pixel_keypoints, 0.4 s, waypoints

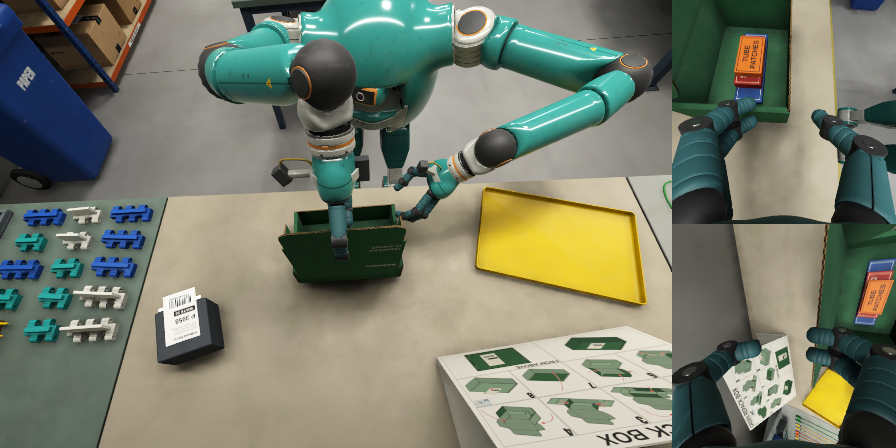R 9 23 497, 10 80 60, 0 -60 80, 44, tips 0 -31 130, 12 30 131, -12 30 131. L 158 -57 779, -63 38 68, -4 -89 46, 61, tips 0 40 145, 12 -39 147, -12 -39 147. Base. Camera 785, -9 -45 -89

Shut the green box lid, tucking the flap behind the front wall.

R528430480533558474530518479t500500500i500501500m500500500 L605429504t500500500i500500500m500500500 B500500500
